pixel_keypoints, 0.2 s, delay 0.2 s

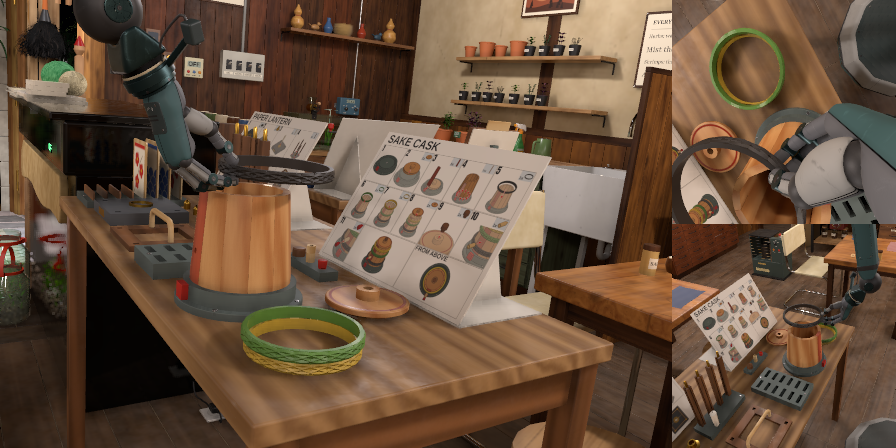R -143 -91 831, 64 22 73, -21 97 -11, 9, tips 17 51 120, 21 77 127, 4 74 127. Base. Camera 323, 9 -98 -20

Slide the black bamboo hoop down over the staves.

R300358515372388521369408522t501517490i500489499m501493498 B500500500
